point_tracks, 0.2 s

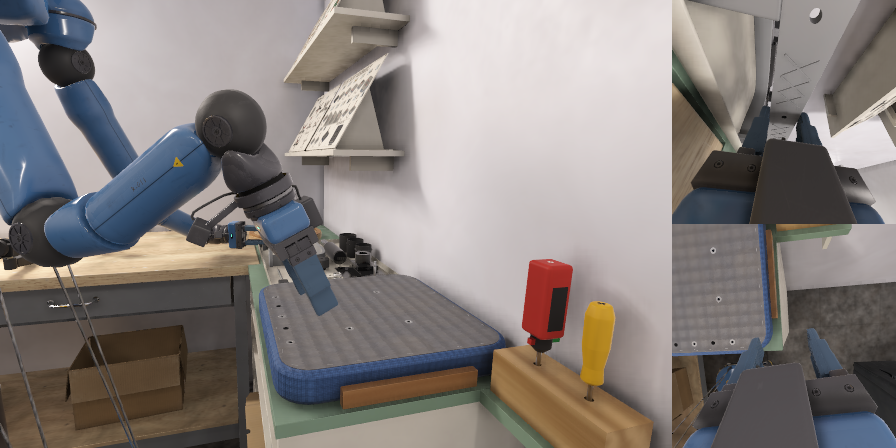R -28 86 484, 38 87 31, 37 16 -91, 64. L -267 42 1378, 99 2 -14, 0 -98 -17, 40. Base. Camera 368, 1 -98 -17
0: (272.0, 207.6, 0.447)
1: (303.2, 280.3, 0.522)
2: (324.3, 301.8, 0.446)
10: (230.4, 233.6, 1.394)
11: (261.4, 226.4, 1.372)
12: (262.0, 242.5, 1.383)
base: (0.000, 0.000, 0.000)

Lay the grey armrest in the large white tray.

0: (271.7, 207.8, 0.446)
1: (303.1, 280.5, 0.522)
2: (324.2, 302.1, 0.445)
10: (230.2, 233.6, 1.393)
11: (261.1, 224.3, 1.370)
12: (262.0, 244.2, 1.383)
